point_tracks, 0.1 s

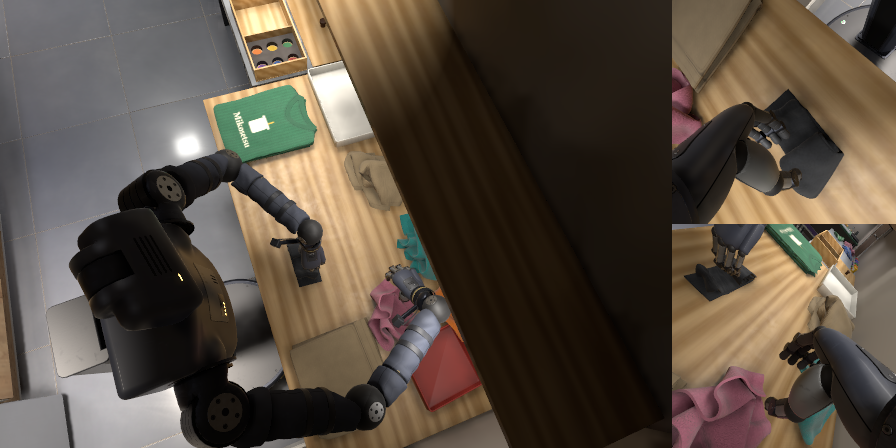R 187 200 1240, -7 31 95, -46 -85 25, 55, tips 15 12 124, 21 81 125, 4 82 125, -12 82 122, -28 84 109. L -104 95 1327, -16 -17 97, -15 -97 -19, 44, tips 15 -18 124, 21 -76 126, 4 -76 125, -13 -76 122, -28 -79 109. Base. Camera 2136, 7 -31 -95
0: (403.7, 280.1, 1.126)
1: (400.6, 297.5, 1.231)
2: (388.8, 276.2, 1.249)
3: (0.015, 0.012, 0.124)
4: (0.021, 0.081, 0.125)
5: (0.004, 0.082, 0.125)
6: (-0.012, 0.082, 0.122)
7: (-0.028, 0.084, 0.109)
10: (307.5, 260.5, 1.210)
11: (302.5, 242.2, 1.320)
12: (305.7, 260.3, 1.333)
13: (0.015, -0.018, 0.124)
14: (0.021, -0.076, 0.126)
15: (0.004, -0.076, 0.125)
16: (-0.013, -0.076, 0.122)
17: (-0.028, -0.079, 0.109)
base: (0.000, 0.000, 0.000)

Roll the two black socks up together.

0: (403.7, 280.1, 1.126)
1: (400.6, 297.6, 1.231)
2: (388.7, 276.2, 1.249)
3: (0.015, 0.011, 0.124)
4: (0.021, 0.082, 0.125)
7: (-0.027, 0.084, 0.109)
10: (307.0, 253.6, 1.208)
11: (302.1, 240.3, 1.324)
12: (306.0, 258.9, 1.329)
14: (0.021, -0.076, 0.125)
16: (-0.012, -0.077, 0.122)
17: (-0.028, -0.078, 0.109)
